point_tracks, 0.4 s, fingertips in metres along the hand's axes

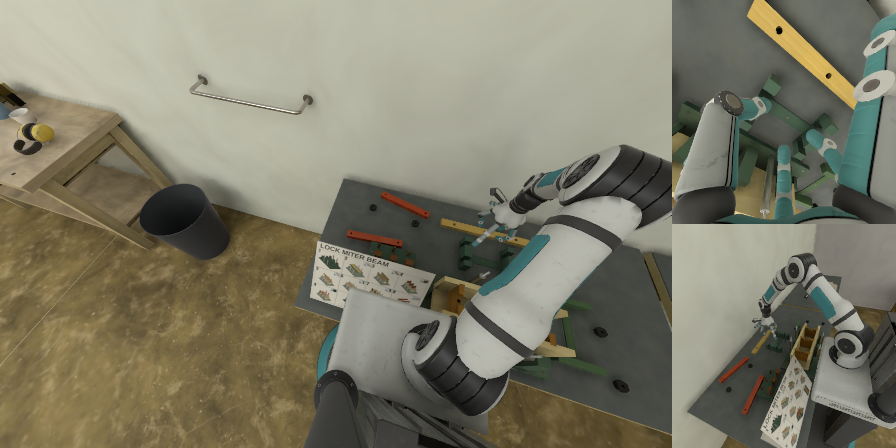R 609 19 892, -1 50 86, 83 49 -28, 60, tips 0 -38 147, 113 -37 129, 23 31 147, -22 31 147, -112 -37 129. Base. Camera 950, 0 -50 -86
0: (511.1, 211.0, 0.788)
1: (480.1, 222.8, 0.903)
2: (501.0, 233.0, 0.881)
3 thumb: (0.000, -0.038, 0.147)
4 index: (0.113, -0.037, 0.129)
5 middle: (0.023, 0.031, 0.147)
6 ring: (-0.022, 0.031, 0.147)
7 little: (-0.112, -0.037, 0.129)
base: (0.000, 0.000, 0.000)

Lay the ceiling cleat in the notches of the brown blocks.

0: (503.1, 206.1, 0.836)
1: (477.6, 214.9, 0.959)
2: (491.6, 230.2, 0.922)
5 middle: (0.022, 0.031, 0.147)
7 little: (-0.113, -0.037, 0.129)
